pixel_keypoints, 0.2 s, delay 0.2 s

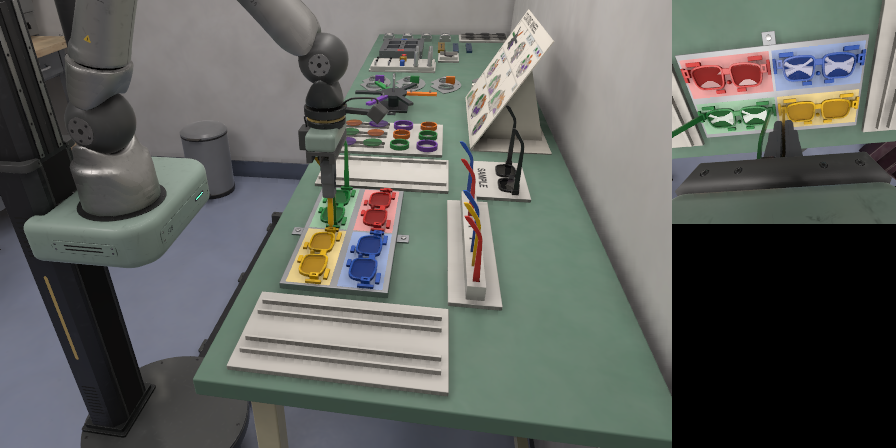R -12 -61 915, 3 86 51, -19 51 -84, 3. Camera 522, -3 -86 -51

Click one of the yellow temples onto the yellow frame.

R490357505494450502492457507
